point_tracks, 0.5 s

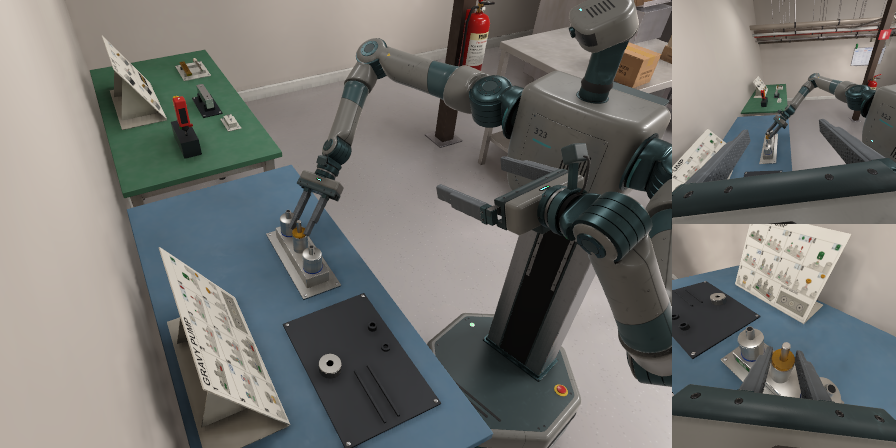R -105 13 1454, -42 90 -13, -85 -34 40, 42. L 241 -78 853, -43 -32 85, 88 -38 30, 128. Base. Camera 1076, -1 -76 -65
0: (316.4, 190.9, 1.469)
1: (307.9, 231.0, 1.441)
2: (290.6, 223.9, 1.466)
10: (528.2, 196.4, 0.751)
11: (508.6, 162.6, 0.875)
12: (440.5, 193.0, 0.831)
base: (0.000, 0.000, 0.000)

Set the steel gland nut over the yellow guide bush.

0: (316.3, 189.4, 1.466)
1: (309.6, 230.3, 1.436)
2: (288.8, 221.8, 1.465)
10: (528.1, 196.4, 0.751)
11: (508.6, 162.7, 0.875)
12: (440.4, 193.0, 0.831)
